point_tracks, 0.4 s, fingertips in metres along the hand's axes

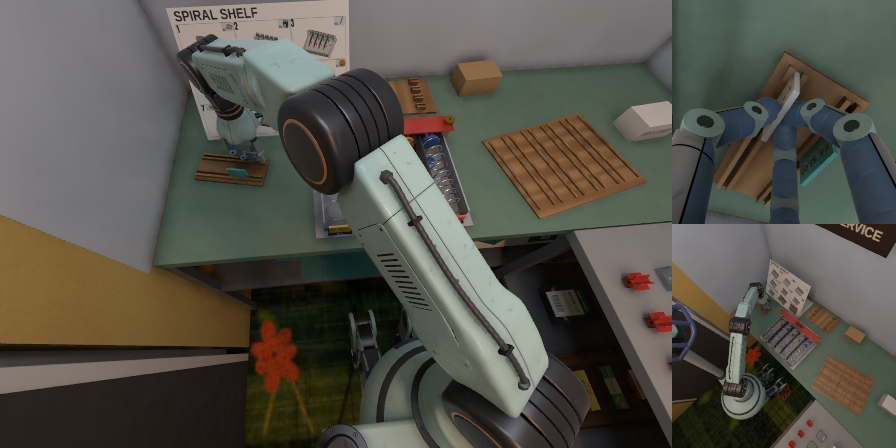R -221 -185 699, 2 37 93, -11 92 -37, 1, tips 0 -12 147, 6 4 146, -6 4 146. Base. Camera 602, 0 -43 -90
0: (234.8, 119.5, 0.587)
1: (252.4, 149.6, 0.703)
2: (250.5, 156.3, 0.695)
3 thumb: (0.000, -0.012, 0.147)
4 index: (0.006, 0.004, 0.146)
5 middle: (-0.006, 0.004, 0.146)
base: (0.000, 0.000, 0.000)

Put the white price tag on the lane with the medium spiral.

0: (232.1, 97.2, 0.523)
1: (252.6, 134.7, 0.638)
2: (249.7, 141.3, 0.631)
3 thumb: (0.000, 0.001, 0.140)
4 index: (-0.009, -0.005, 0.136)
5 middle: (0.008, -0.005, 0.136)
